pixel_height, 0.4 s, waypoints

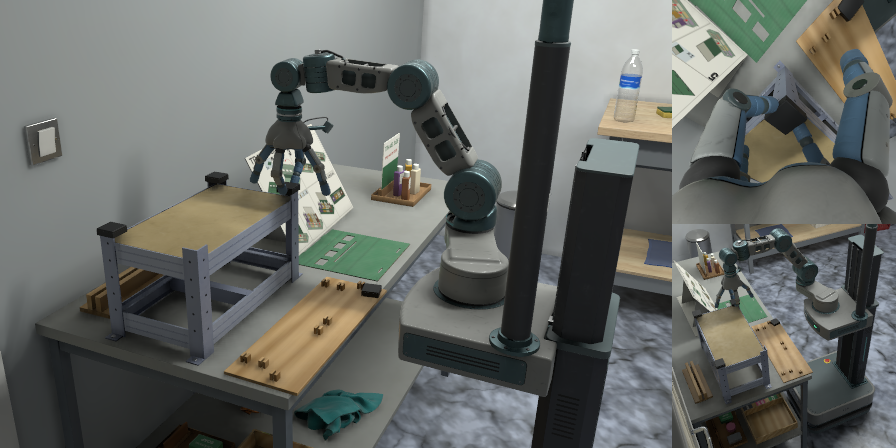R -105 537 1578, -1 100 -1, -41 -1 -91, 36, tips 0 -23 157, 97 0 156, 0 31 158, -97 0 156. Base. Camera 791, 1 38 93, 100 -1 0

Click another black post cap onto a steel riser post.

R289191234500500500485t500521489i500500500m500463479r500500500 B500500500
